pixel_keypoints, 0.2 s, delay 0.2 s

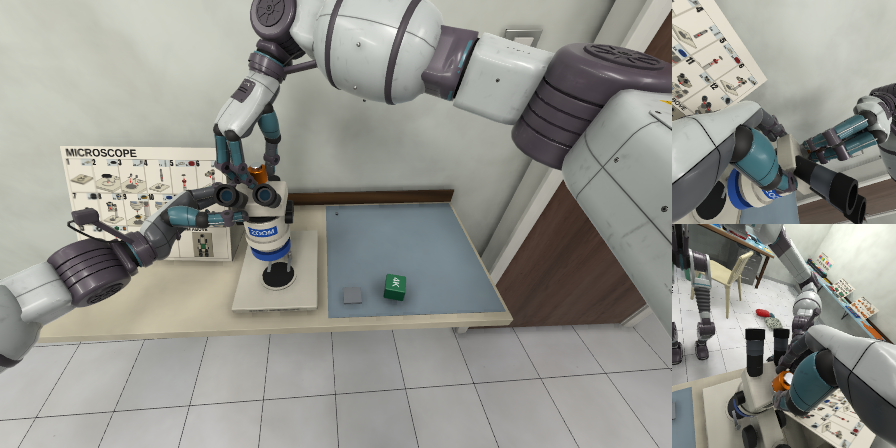R -151 -98 550, 0 73 68, -70 49 -52, 28, tips 21 31 154, 34 80 155, 9 80 155. L -194 -38 567, 98 -14 16, 21 56 -80, 74, tips 19 -20 156, 33 -111 157, 9 -118 154. Base. Head -3 43. Camera 1354, 0 -74 -68

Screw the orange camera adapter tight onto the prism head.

R408328505429420487414424521t502515497i499491497m499495498 L337482502401485514403455493t501484499i499510501m500500500 B500500500 E501500
